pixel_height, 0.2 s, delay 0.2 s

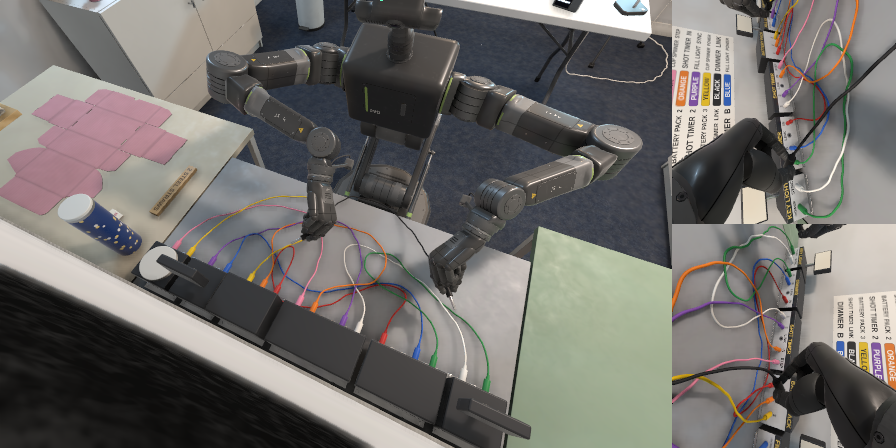R -93 674 353, -58 74 -35, 52 0 -86, 1, tips 15 36 124, 16 59 125, 7 45 63, -10 43 56, -22 41 51. L 231 674 209, 12 74 -66, 99 -1 17, 2, tips 16 -35 124, 16 -58 126, 7 -45 63, -10 -43 56, -22 -42 51. Base. Camera 789, -3 87 49, 100 3 0

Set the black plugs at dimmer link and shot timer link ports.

R324256103500467499499t502515495i502486495m500500500r500500499l501500501 L427297103500532501498t501486495i502513495m500500500r500500500l500500500 B500500500
